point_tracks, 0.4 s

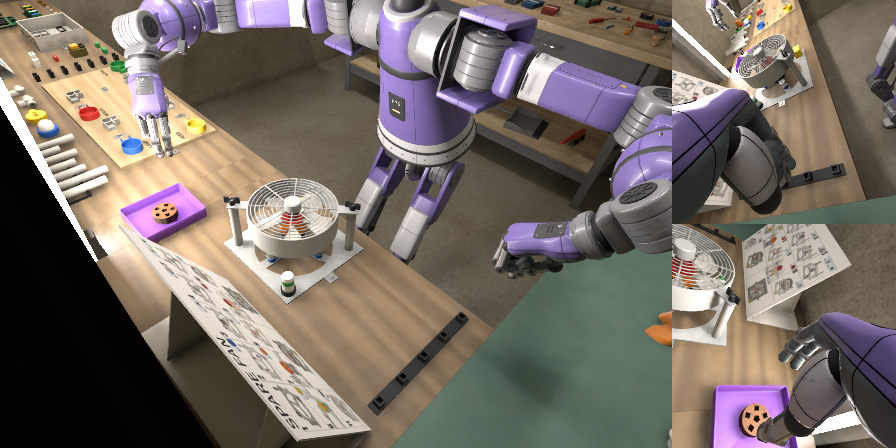R -371 -182 918, -4 72 69, 24 68 -69, 70, tips 15 4 125, 24 89 125, 6 89 125, -10 40 66. L 290 82 686, -4 72 70, 86 38 -34, 0, tips 21 -44 81, 18 -48 125, 6 -43 75, -10 -40 66. Base. Camera 727, 4 -72 -70
0: (150.3, 87.4, 0.835)
1: (165.4, 128.5, 0.949)
2: (163.9, 151.0, 0.887)
3: (0.015, 0.004, 0.125)
4: (0.024, 0.089, 0.125)
5: (0.006, 0.089, 0.125)
6: (-0.010, 0.040, 0.066)
10: (541.7, 220.0, 0.602)
11: (519.5, 275.9, 0.683)
12: (507.1, 270.6, 0.689)
13: (0.021, -0.044, 0.081)
14: (0.018, -0.048, 0.125)
15: (0.006, -0.043, 0.075)
16: (-0.010, -0.040, 0.066)
base: (0.000, 0.000, 0.000)

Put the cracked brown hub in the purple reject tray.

done
